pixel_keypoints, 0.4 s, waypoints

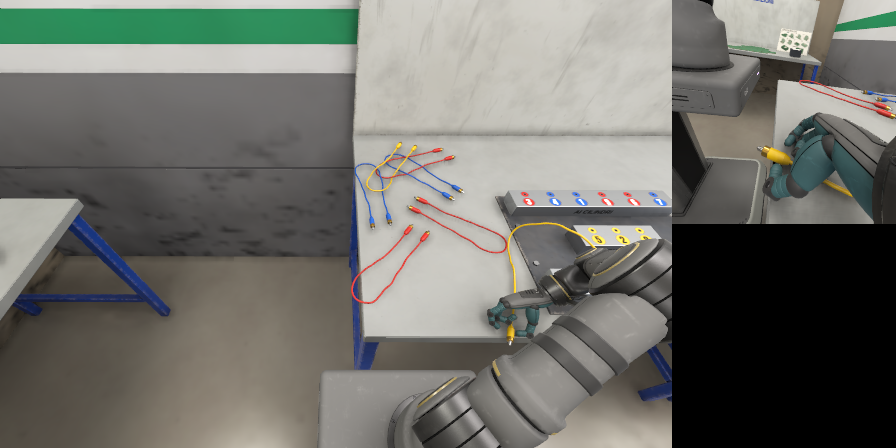R 365 234 655, -22 94 27, -93 -29 24, 18, tips 14 18 90, 14 61 91, 5 37 62. Base. Head 0 50. Camera 651, 0 -64 -77

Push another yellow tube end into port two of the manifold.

R690588501675665503661657500t500505500i500493500m500500500 B500500500
